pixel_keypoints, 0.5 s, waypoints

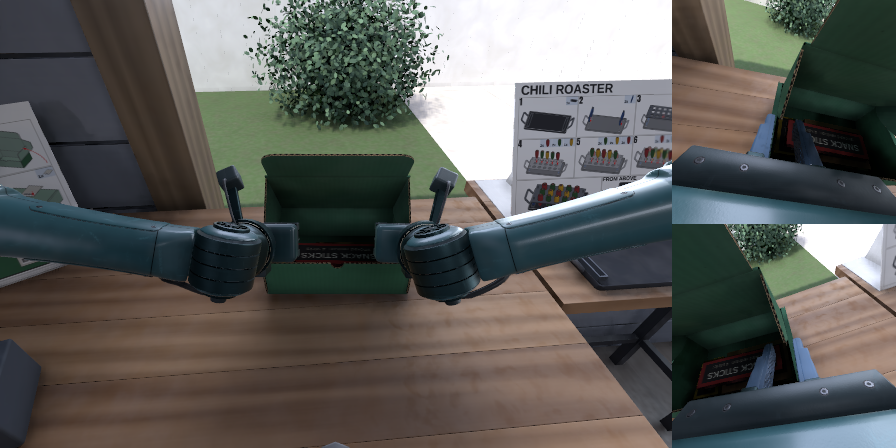R 112 15 527, 4 -11 99, 100 4 -3, 26. L -105 14 529, 2 -11 99, 100 0 -2, 26. Base. Camera 450, 0 -79 -61

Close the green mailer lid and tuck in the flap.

R596546467557526473588525477 L410546466448525474415526474 B500500500
